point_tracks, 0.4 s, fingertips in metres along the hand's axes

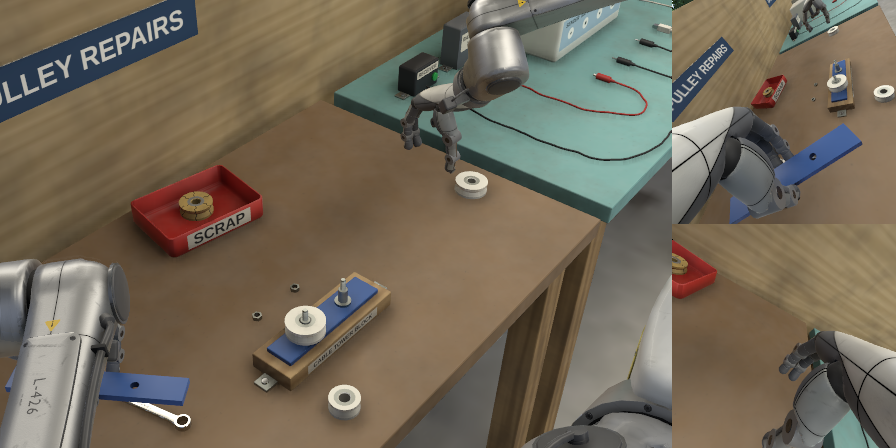R 155 -118 1390, -1 79 62, -56 -51 65, 73, tips 11 6 134, 26 96 135, 7 96 136, -11 43 71. L -252 166 892, -1 79 61, -8 61 -79, 27, tips 15 -29 134, 26 -72 135, 7 -73 135, -11 -47 60. Base. Camera 861, 1 -79 -61
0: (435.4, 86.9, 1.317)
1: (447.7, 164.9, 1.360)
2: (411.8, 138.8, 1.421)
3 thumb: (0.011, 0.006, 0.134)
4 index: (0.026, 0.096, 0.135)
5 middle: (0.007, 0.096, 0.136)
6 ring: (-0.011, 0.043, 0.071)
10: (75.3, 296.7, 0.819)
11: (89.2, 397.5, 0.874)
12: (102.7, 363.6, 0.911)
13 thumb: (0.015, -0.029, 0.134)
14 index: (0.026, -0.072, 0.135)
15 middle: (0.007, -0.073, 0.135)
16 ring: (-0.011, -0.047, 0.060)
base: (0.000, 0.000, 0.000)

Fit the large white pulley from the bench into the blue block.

0: (480.6, 89.7, 1.356)
1: (495.7, 162.7, 1.406)
2: (449.7, 142.3, 1.454)
3 thumb: (0.011, 0.007, 0.134)
5 middle: (0.006, 0.096, 0.136)
10: (75.8, 295.8, 0.819)
11: (91.7, 391.4, 0.879)
12: (101.1, 367.9, 0.905)
13 thumb: (0.016, -0.043, 0.131)
14 index: (0.025, -0.066, 0.133)
15 middle: (0.006, -0.067, 0.132)
